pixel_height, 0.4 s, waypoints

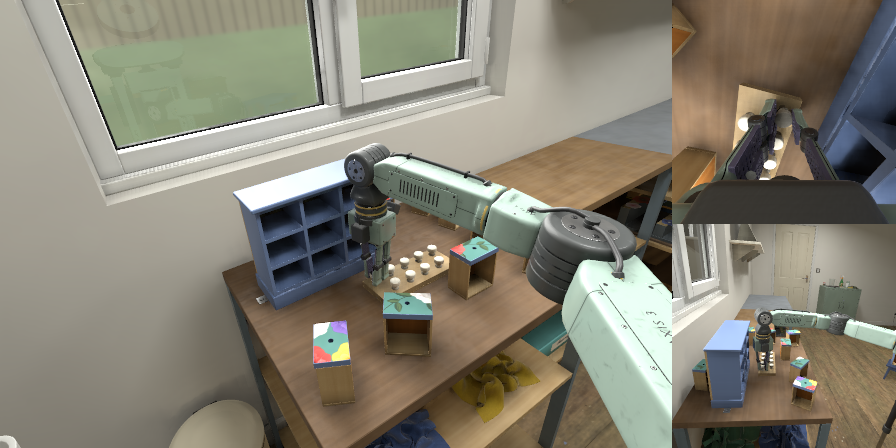R 36 485 647, 0 100 0, -72 0 69, 19. Base. Camera 528, -5 48 87, 100 10 0

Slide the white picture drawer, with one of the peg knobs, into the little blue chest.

R376259088500500500482 B500500500
